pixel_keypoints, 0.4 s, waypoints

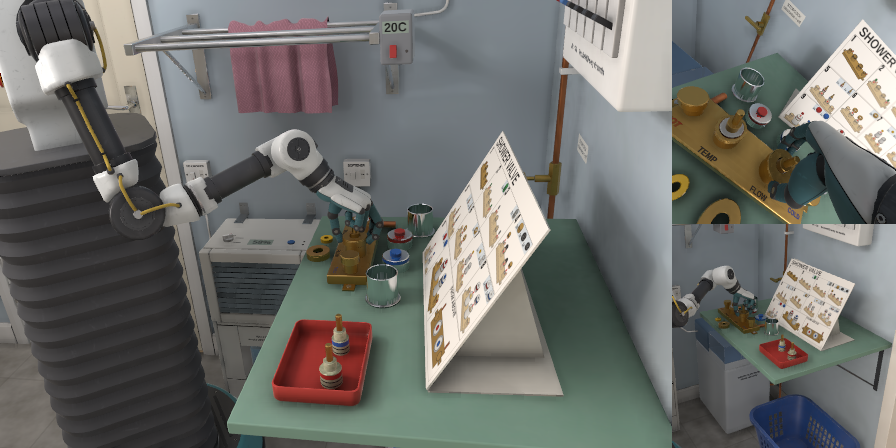R 38 25 1182, 7 90 44, 100 -3 -9, 43, tips 15 18 124, 24 76 125, 6 76 125, -10 41 57, -21 40 52. Base. Camera 592, -7 -90 -43

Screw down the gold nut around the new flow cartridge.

R515436500511511512525523486t501519496i498488498m500489497r499501499l500500500 B500500500
